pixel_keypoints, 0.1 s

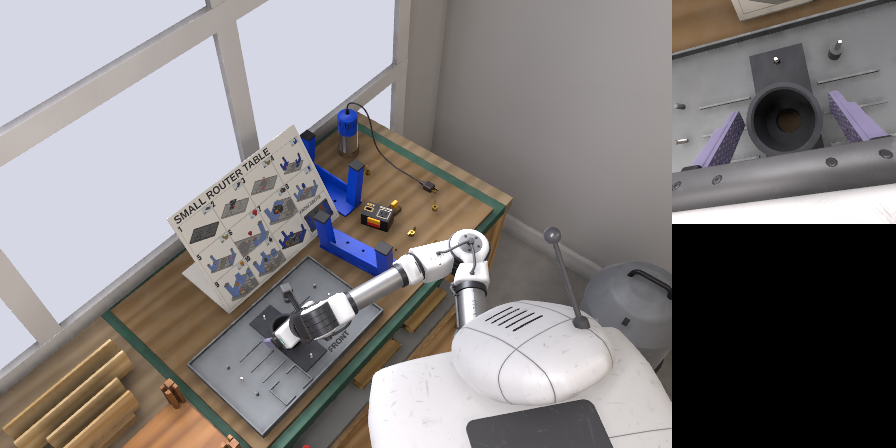R -123 248 1502, -40 22 89, 67 -60 44, 95. Base. Camera 1392, -4 -62 -78

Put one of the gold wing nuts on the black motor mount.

R468631478433663479468617480 B500500500
